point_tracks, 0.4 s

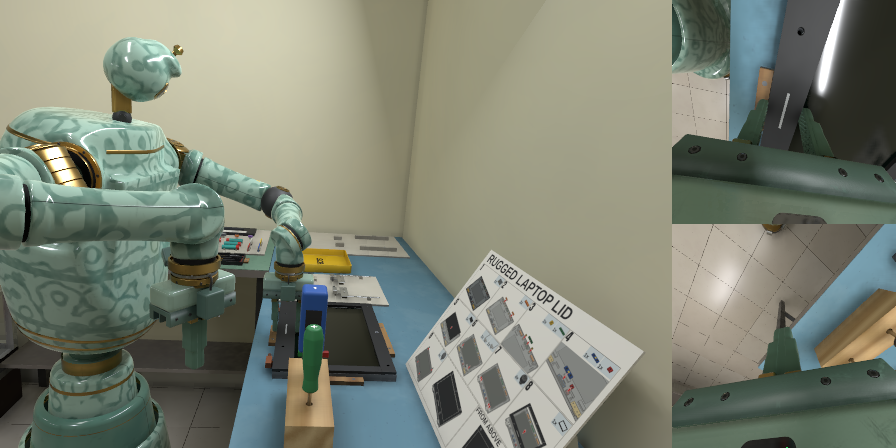R -204 194 653, -7 97 21, 58 -14 80, 0. L -114 234 1045, -7 97 21, 99 5 8, 41. Base. Camera 488, 7 -97 -21
0: (193.7, 278.3, 0.628)
1: (187.8, 359.7, 0.645)
2: (199.3, 354.5, 0.661)
10: (288.0, 275.2, 1.019)
11: (298.6, 324.9, 1.047)
12: (272.3, 324.0, 1.042)
base: (0.000, 0.000, 0.000)

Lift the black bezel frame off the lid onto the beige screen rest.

0: (193.7, 278.2, 0.628)
1: (187.8, 359.6, 0.645)
2: (199.3, 354.5, 0.661)
10: (289.7, 242.2, 1.003)
11: (298.2, 293.6, 1.031)
12: (275.8, 292.7, 1.027)
